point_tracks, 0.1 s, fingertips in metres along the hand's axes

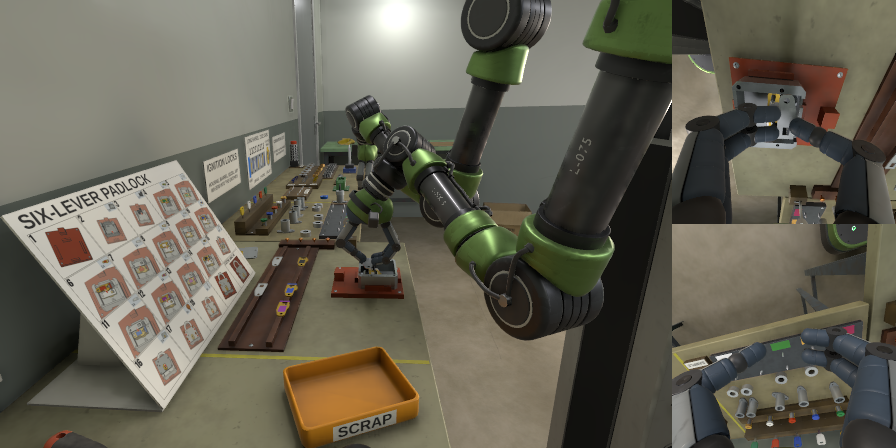R 95 -103 1194, 2 95 30, -25 30 -92, 34, tips 0 -26 130, 12 25 131, -12 25 131. L 67 79 807, 1 95 30, -100 -2 9, 9, tips 0 14 129, 12 -12 131, -12 -12 131. Base. Camera 372, -2 -95 -30
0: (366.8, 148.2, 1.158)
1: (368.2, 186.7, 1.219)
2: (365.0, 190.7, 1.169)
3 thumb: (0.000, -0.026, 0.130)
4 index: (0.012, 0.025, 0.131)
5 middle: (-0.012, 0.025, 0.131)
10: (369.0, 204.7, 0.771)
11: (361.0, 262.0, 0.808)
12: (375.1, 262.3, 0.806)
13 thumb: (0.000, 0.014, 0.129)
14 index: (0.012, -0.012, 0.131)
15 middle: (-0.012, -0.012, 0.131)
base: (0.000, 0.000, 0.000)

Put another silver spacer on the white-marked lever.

0: (366.7, 148.2, 1.158)
1: (368.1, 186.8, 1.219)
2: (364.9, 190.7, 1.169)
4 index: (0.012, 0.024, 0.131)
10: (375.3, 204.9, 0.778)
11: (369.8, 261.8, 0.815)
12: (379.7, 262.0, 0.813)
13 thumb: (0.000, 0.010, 0.127)
14 index: (0.012, -0.009, 0.129)
15 middle: (-0.012, -0.009, 0.129)
